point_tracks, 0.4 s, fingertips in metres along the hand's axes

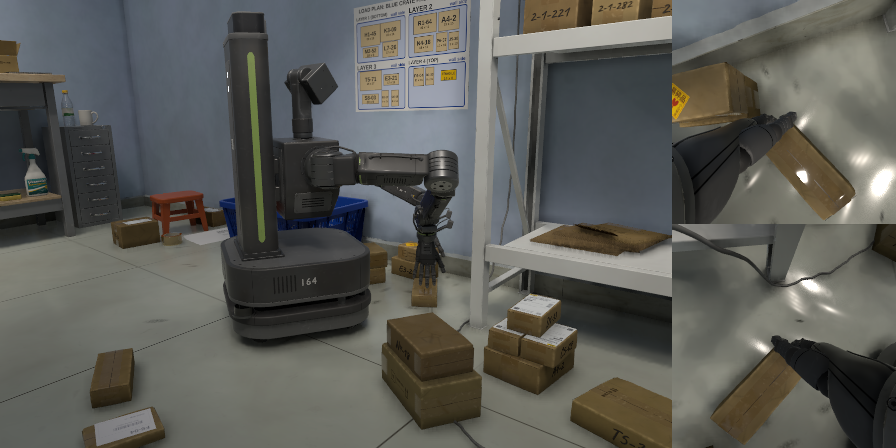R 324 143 1724, 14 52 85, -10 86 -51, 31, tips 58 74 73, 28 113 88, 5 121 93, -18 114 89, -39 96 78. L 344 120 1819, -14 84 -53, -18 -55 -82, 31, tips 58 -74 73, 28 -113 88, 4 -121 94, -18 -114 89, -40 -96 78. Base. Camera 673, -3 -97 -22
0: (429.4, 248.0, 1.623)
1: (428.6, 257.9, 1.737)
2: (428.6, 271.2, 1.711)
3 thumb: (0.058, 0.074, 0.073)
4 index: (0.028, 0.113, 0.088)
5 middle: (0.005, 0.121, 0.093)
6 ring: (-0.018, 0.114, 0.089)
7 little: (-0.039, 0.096, 0.078)
10: (430.6, 228.3, 1.882)
11: (429.0, 252.5, 1.798)
12: (429.4, 259.4, 1.840)
13 thumb: (0.058, -0.074, 0.073)
14 index: (0.028, -0.113, 0.088)
15 middle: (0.004, -0.121, 0.094)
16 ring: (-0.018, -0.114, 0.089)
17 little: (-0.040, -0.096, 0.078)
base: (0.000, 0.000, 0.000)

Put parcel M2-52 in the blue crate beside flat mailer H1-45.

0: (429.1, 254.2, 1.627)
1: (428.6, 263.5, 1.742)
2: (428.6, 276.9, 1.716)
3 thumb: (0.058, 0.073, 0.073)
4 index: (0.027, 0.114, 0.088)
10: (430.4, 234.0, 1.886)
11: (428.9, 258.5, 1.802)
12: (429.2, 265.2, 1.844)
13 thumb: (0.058, -0.073, 0.073)
16 ring: (-0.018, -0.113, 0.090)
